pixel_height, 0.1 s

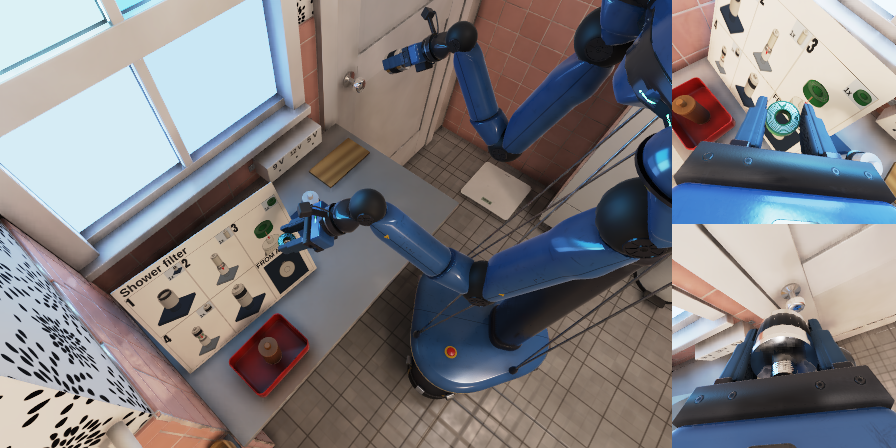R 171 737 989, -61 65 46, 74 25 62, 59. L -114 795 438, -79 61 1, 2 1 100, 41. Base. Camera 1034, 0 86 52, 100 0 0

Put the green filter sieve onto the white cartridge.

R394061297500500500488 L292220240501510500488 B500500500
